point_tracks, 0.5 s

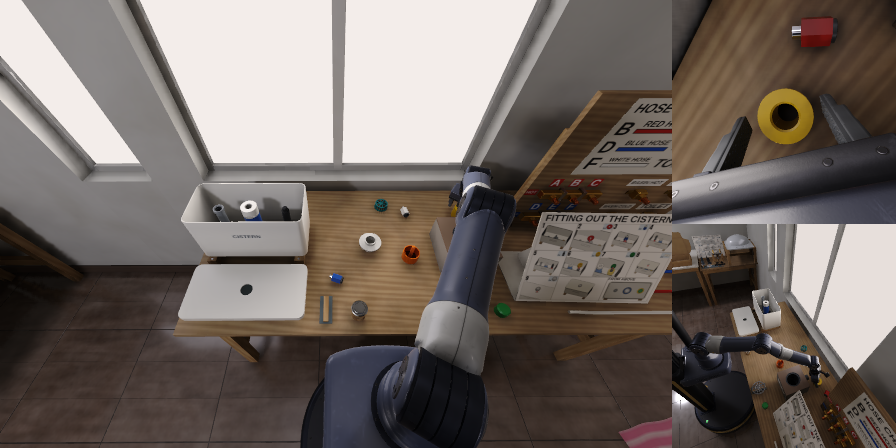R 503 -62 1026, 22 39 89, 77 49 -41, 77. Base. Camera 802, 0 -63 -78
0: (467.6, 192.6, 0.919)
1: (448.8, 201.9, 1.046)
2: (472.3, 213.3, 1.007)
base: (0.000, 0.000, 0.000)

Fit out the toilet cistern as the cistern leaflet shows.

0: (467.8, 192.5, 0.919)
1: (452.8, 203.7, 1.039)
2: (468.4, 211.3, 1.013)
